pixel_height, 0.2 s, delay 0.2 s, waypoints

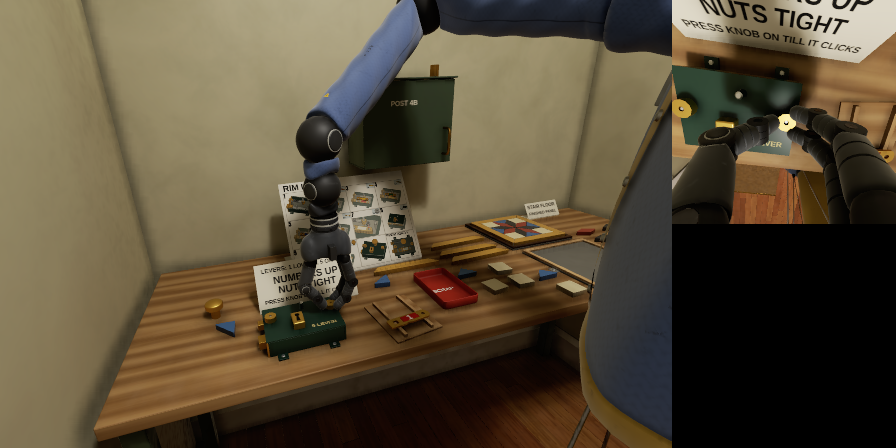R -37 419 660, 0 100 1, 94 0 35, 11, tips 0 -17 175, 15 16 177, -15 15 177. Base. Camera 484, -2 34 94, 100 5 0

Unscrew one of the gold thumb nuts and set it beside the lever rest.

R329299066500407499489t500522489i500483493m500482492 B500500500
